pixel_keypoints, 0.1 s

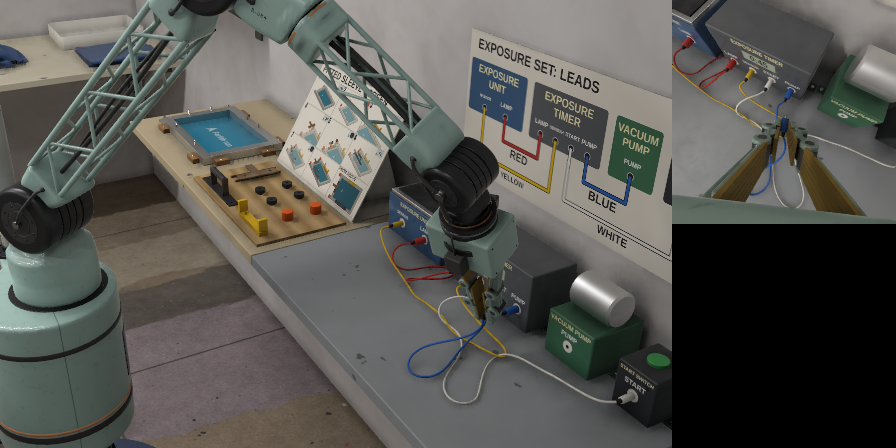R 266 149 1431, 24 66 71, 76 33 -56, 14. Base. Camera 886, 0 -89 -46

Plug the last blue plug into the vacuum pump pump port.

R663580481672643475681650478 B500500500
